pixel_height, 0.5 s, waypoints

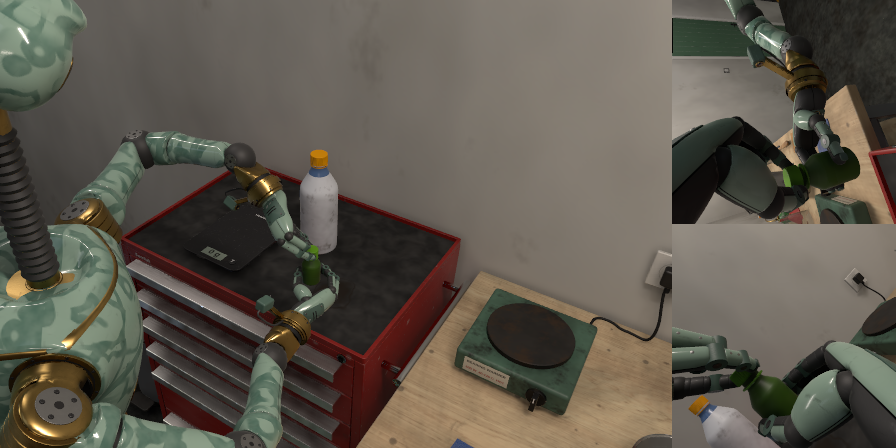R -30 691 828, -19 -10 98, 98 -1 19, 24, tips 10 18 104, 13 55 105, 3 55 105. L -35 647 826, 67 74 9, -16 2 99, 9, tips 13 -24 104, 13 -55 105, 5 -37 53. Camera 867, 1 58 81, 100 -2 0

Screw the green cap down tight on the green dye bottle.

R312268175500472500485t505534487i504478491m501488495 L309249221499582499491t501487496i502514496m500500500
